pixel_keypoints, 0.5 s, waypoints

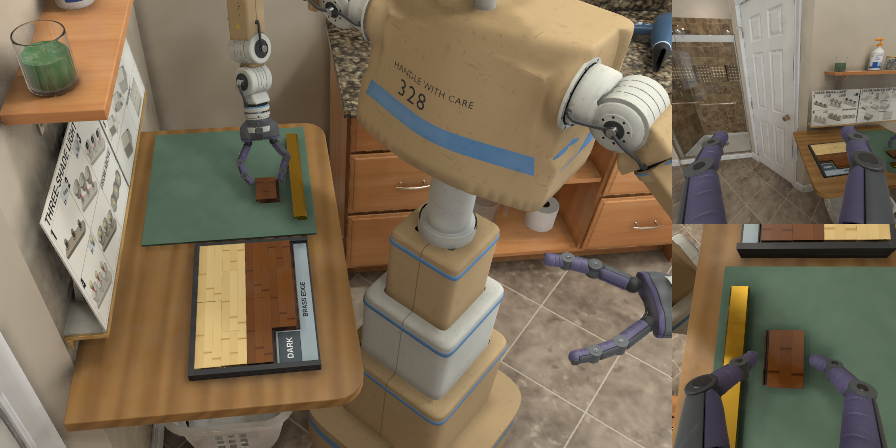R -171 -113 1623, 9 93 35, -99 11 -5, 59, tips 0 -38 146, 0 37 146. L 285 101 828, -100 3 5, 2 -72 69, 126, tips 0 75 146, 0 -74 147. Base. Camera 1119, 1 -71 -71

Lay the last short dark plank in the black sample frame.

R424371511445440511414444511t500500500i500500500 L827617500
